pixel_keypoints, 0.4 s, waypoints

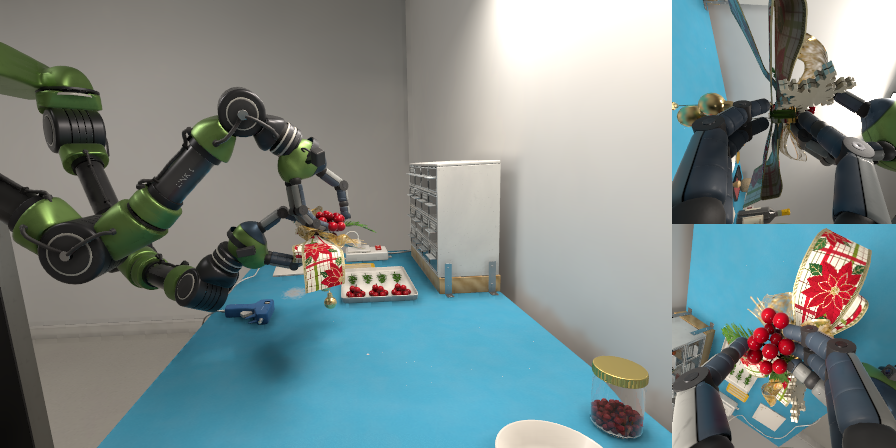R -21 -4 667, 34 92 19, -79 39 -48, 40, tips 0 -48 145, 12 8 146, -12 11 147. L -48 19 689, 98 -18 3, -17 -95 -25, 31, tips 0 25 145, 12 -24 146, -12 -24 146. Camera 364, -6 -98 -17

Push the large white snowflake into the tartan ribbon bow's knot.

R464402500497489495477503506t500514499i500495498m500489496 L410525504471491501475534501t500505501i500499500m500499500
